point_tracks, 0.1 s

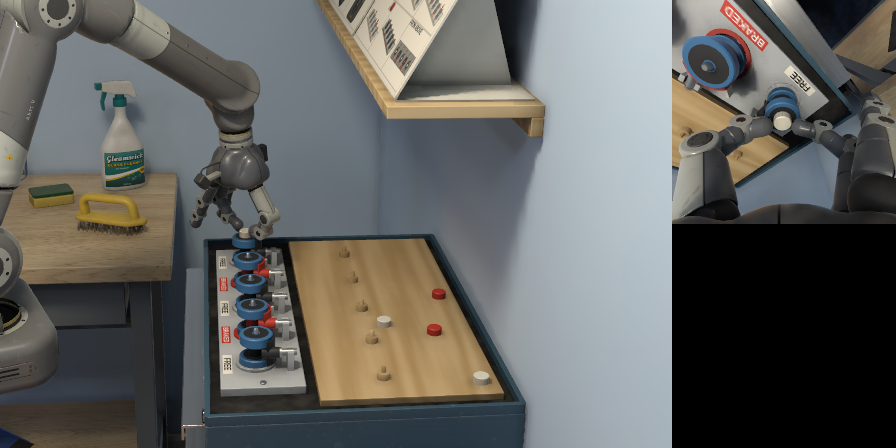R -166 13 2014, 5 88 47, -73 -29 62, 23, tips 0 -26 159, 30 106 171, 0 20 160, -30 100 174. Base. Camera 799, 2 -94 -35
0: (238.6, 170.9, 1.958)
1: (252.7, 233.4, 2.000)
2: (236.8, 226.6, 2.027)
3: (0.000, -0.026, 0.159)
4: (0.030, 0.106, 0.171)
5: (0.000, 0.020, 0.160)
6: (-0.030, 0.100, 0.174)
base: (0.000, 0.000, 0.000)

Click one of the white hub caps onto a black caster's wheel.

0: (241.0, 163.8, 1.948)
1: (257.5, 227.7, 1.986)
2: (236.7, 219.0, 2.021)
3: (0.000, -0.032, 0.158)
4: (0.030, 0.114, 0.166)
5: (0.000, 0.028, 0.160)
6: (-0.030, 0.111, 0.167)
